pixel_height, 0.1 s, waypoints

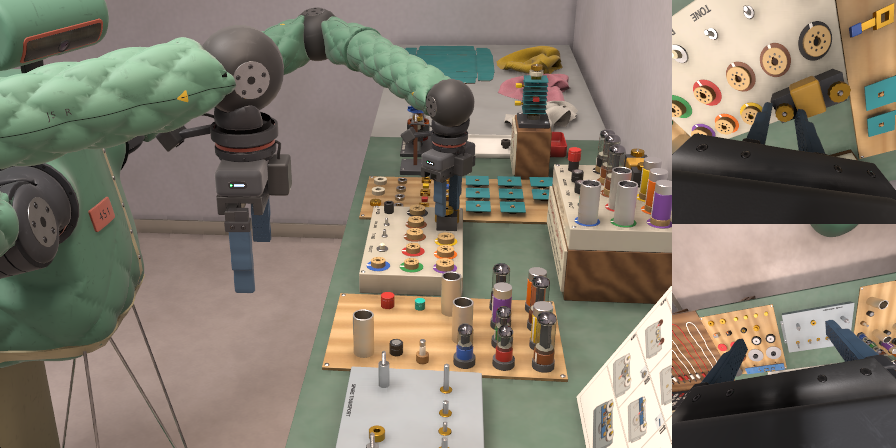R -103 446 879, 0 100 0, 7 0 100, 110. L 196 711 1589, 0 100 0, 69 0 72, 33. Base. Camera 793, -1 42 91, 100 3 0

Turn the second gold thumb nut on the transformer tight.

R252254347500500500500 L446205081500448500500 B500500500
